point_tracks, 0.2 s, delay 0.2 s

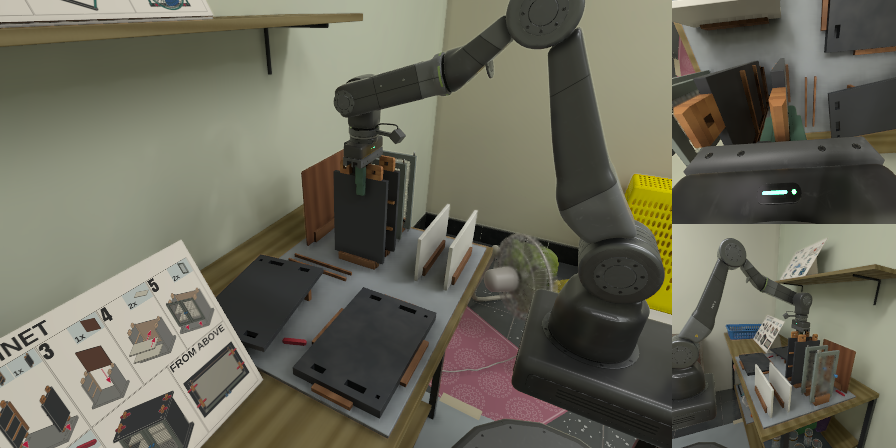R 66 -86 972, 2 88 48, -52 42 -74, 12. Base. Camera 614, -2 -88 -48
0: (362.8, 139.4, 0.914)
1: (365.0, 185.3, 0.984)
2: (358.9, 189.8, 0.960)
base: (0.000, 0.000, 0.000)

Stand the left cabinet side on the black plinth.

0: (362.6, 129.8, 0.904)
1: (363.7, 177.6, 0.969)
2: (359.8, 180.4, 0.954)
